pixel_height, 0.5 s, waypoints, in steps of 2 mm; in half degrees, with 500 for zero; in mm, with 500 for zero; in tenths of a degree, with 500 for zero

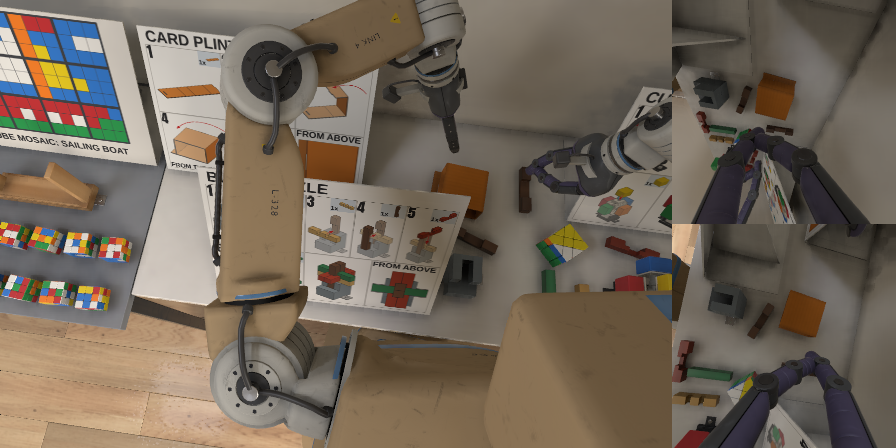R 359 707 289, -30 95 7, -3 -9 100, 0, tips 0 27 137, 0 34 156. L 206 678 385, 36 93 -8, -5 11 99, 0, tips 0 -25 137, 0 -32 156. Base. Camera 1691, 1 95 30, 100 -1 0

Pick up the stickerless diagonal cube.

R538186492t500506495i500488499 L468102553483477483500t500493493i500513500 B500500500
